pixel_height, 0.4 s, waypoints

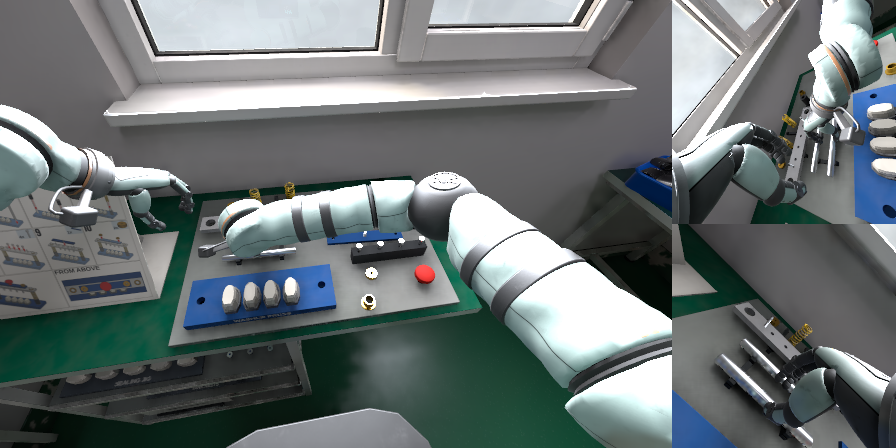R -168 493 356, -7 100 -1, -16 0 99, 27, tips 13 20 104, 20 59 105, 5 60 105. L -270 335 303, 0 100 0, -52 0 -85, 34, tips 13 -16 104, 20 -64 105, 5 -63 105. Base. Head -9 41. Camera 551, 2 76 65, 100 -2 0

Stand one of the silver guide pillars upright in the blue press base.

R258252033500500500490t500504500i500494500m500494500 L171215216500500500499t500500500i500500500m500500500 B500500500
